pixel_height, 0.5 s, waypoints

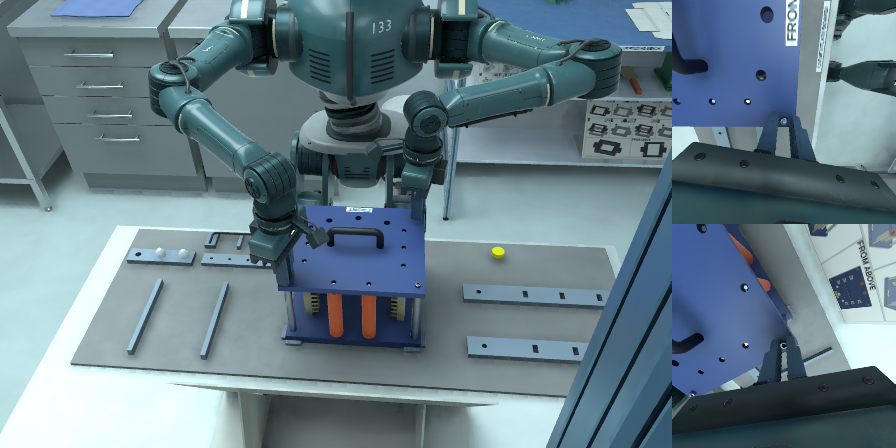R -115 726 679, 1 100 0, -41 0 -91, 9. L 128 725 839, 0 100 0, 32 0 95, 17. Base. Camera 901, -3 67 74, 100 4 0

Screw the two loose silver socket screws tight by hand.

R284274176500501500515 L417208177500500500485 B500500500
